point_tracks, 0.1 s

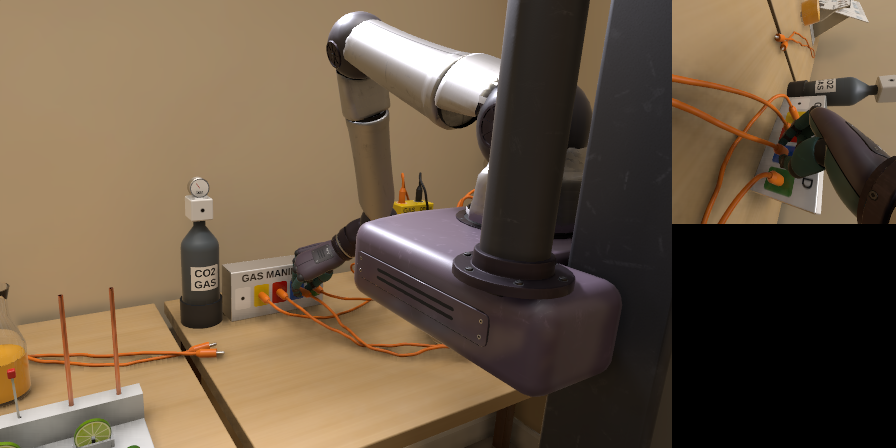R -69 147 1096, -27 64 72, -91 7 -41, 1, tips 6 36 123, 16 59 125, 7 45 62, -10 43 55, -22 42 51. Base. Camera 1253, 4 -97 -25
0: (317.0, 258.4, 1.010)
1: (307.9, 290.2, 1.101)
2: (298.8, 291.4, 1.092)
3: (0.006, 0.036, 0.123)
4: (0.016, 0.059, 0.125)
5: (0.007, 0.045, 0.062)
6: (-0.010, 0.043, 0.055)
7: (-0.022, 0.042, 0.051)
base: (0.000, 0.000, 0.000)

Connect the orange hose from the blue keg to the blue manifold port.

0: (314.3, 257.0, 1.015)
1: (305.2, 288.7, 1.105)
2: (296.6, 289.9, 1.097)
3: (0.010, 0.047, 0.119)
4: (0.018, 0.047, 0.121)
5: (0.006, 0.045, 0.063)
6: (-0.011, 0.043, 0.056)
7: (-0.021, 0.041, 0.051)
